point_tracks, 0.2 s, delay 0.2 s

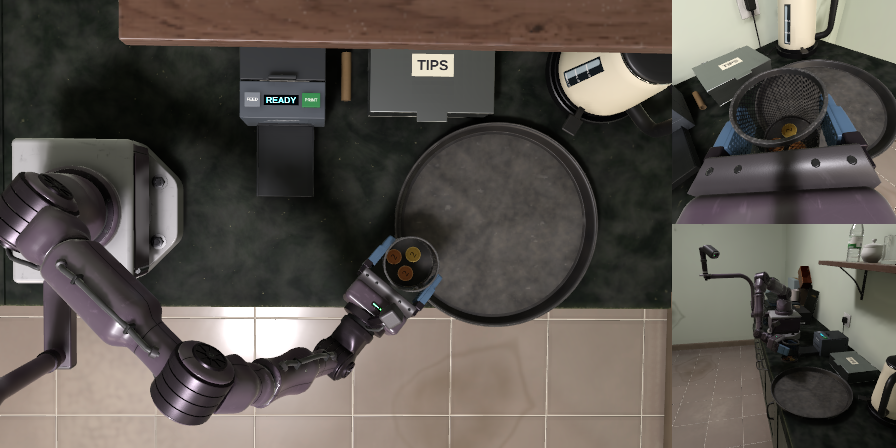R 112 60 968, 63 -75 20, 77 63 -6, 79. Camera 1100, 3 4 -100
0: (359.3, 324.3, 0.944)
1: (383.2, 241.8, 0.971)
2: (434.1, 283.5, 0.965)

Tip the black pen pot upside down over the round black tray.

0: (409.6, 304.9, 0.962)
1: (452.3, 241.5, 1.011)
2: (492.2, 284.7, 0.965)
